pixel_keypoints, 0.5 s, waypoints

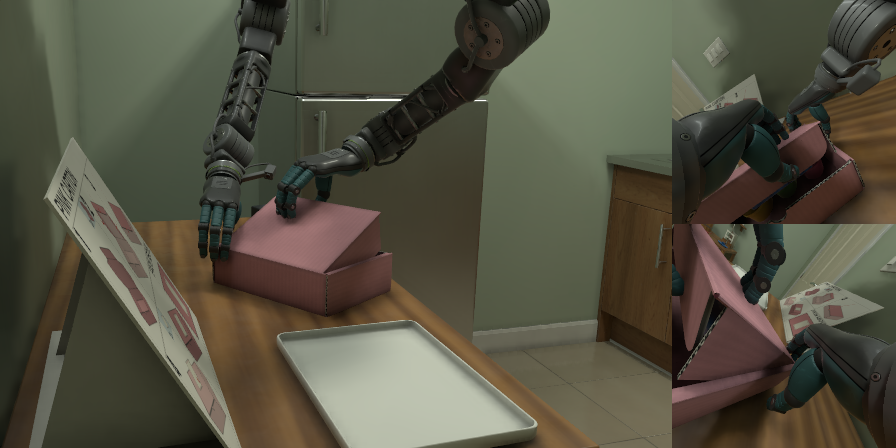R -191 50 1176, -7 100 -7, 7 -6 -100, 66, tips 15 6 125, 21 88 125, 4 87 125, -13 87 122. L -69 -19 1195, -41 91 4, 69 28 67, 44, tips 16 -16 125, 21 -75 125, 4 -76 125, -12 -75 121. Base. Camera 365, 2 -97 -23

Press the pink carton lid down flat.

R393438501389543499386542503t500500500i501495500m500500500r500499500 L489404506470505502449493510t499490499i499501500m500503500r500500500 B500500500
